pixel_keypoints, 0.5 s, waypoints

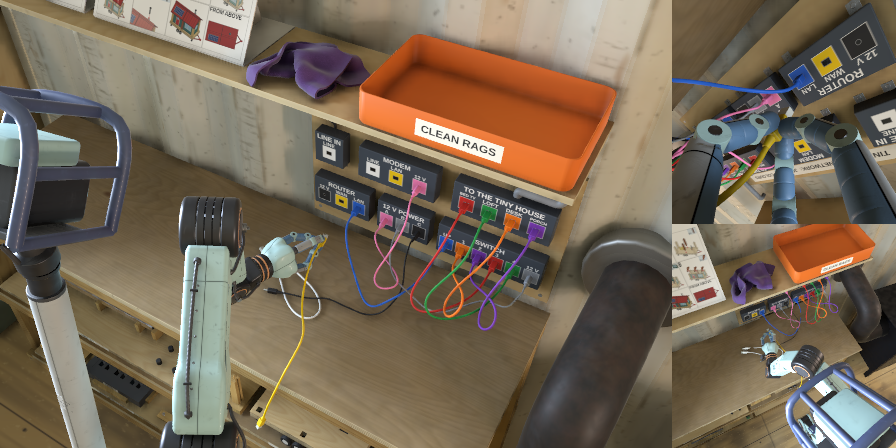R -46 41 1607, 74 -35 57, -16 -92 -35, 3, tips 0 -13 146, 3 1 142, -11 6 146. Base. Camera 1298, 0 -72 -70

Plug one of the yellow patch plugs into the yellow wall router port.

R442518552487498534485490536t500510495i501499500m510489492 B500500500
